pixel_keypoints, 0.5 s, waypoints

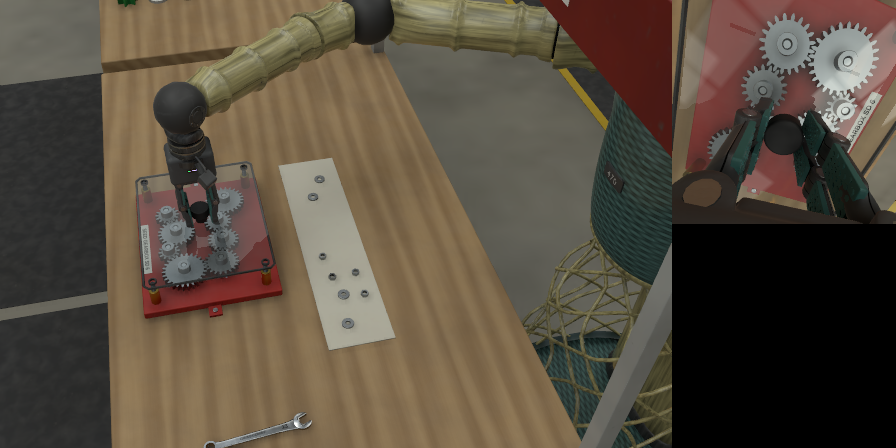R -255 -28 1431, 1 71 70, -96 20 -19, 33. Base. Camera 1090, 0 -71 -71

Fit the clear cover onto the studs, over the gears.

R355410506376479505353486506
